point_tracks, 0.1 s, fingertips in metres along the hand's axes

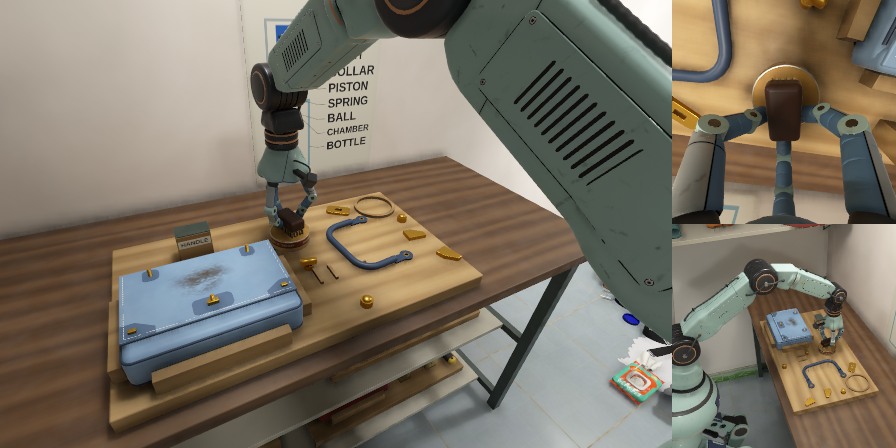R -104 -18 710, -4 83 55, -99 5 -15, 32, tips 0 -25 146, 23 13 146, -18 10 145. Base. Camera 462, 4 -83 -56
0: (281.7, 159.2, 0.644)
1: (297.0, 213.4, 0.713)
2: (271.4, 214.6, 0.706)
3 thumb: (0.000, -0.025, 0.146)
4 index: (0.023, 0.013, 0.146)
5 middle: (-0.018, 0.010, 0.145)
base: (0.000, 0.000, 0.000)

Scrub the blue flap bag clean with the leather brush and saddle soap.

0: (279.0, 155.6, 0.632)
1: (291.2, 211.3, 0.700)
2: (272.4, 212.1, 0.695)
3 thumb: (0.001, -0.010, 0.140)
4 index: (0.008, -0.001, 0.138)
5 middle: (-0.011, 0.005, 0.142)
